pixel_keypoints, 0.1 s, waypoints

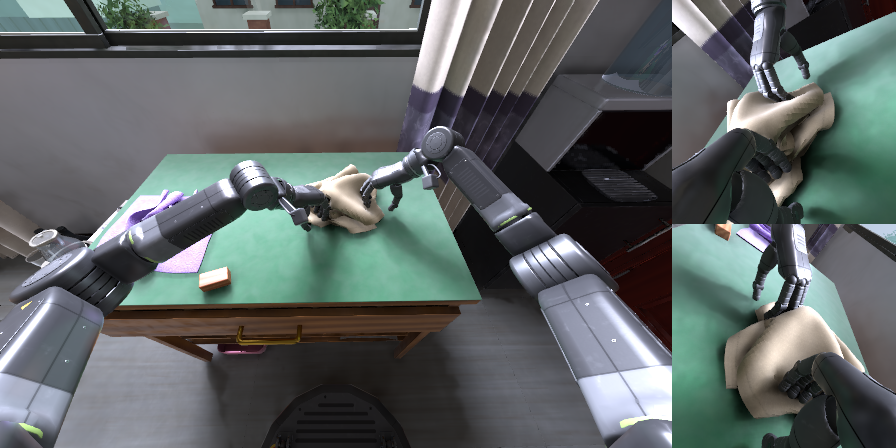R 124 -54 641, -1 64 76, -97 -20 16, 49, tips 15 14 124, 21 79 125, 4 79 125, -13 80 122, -27 82 109. L -56 -7 605, 6 60 79, -70 59 -40, 36, tips 15 -21 124, 21 -72 125, 4 -72 125, -12 -73 121, -27 -75 109. Base. Head 0 39. Camera 632, 0 -65 -76

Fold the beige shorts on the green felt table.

R549421504555476501529469504t500500500i500501500m500502501r501501500 L472448503472503505485488500t500500499i500499501m500500499r500499500l500500500 B501500501 E503499
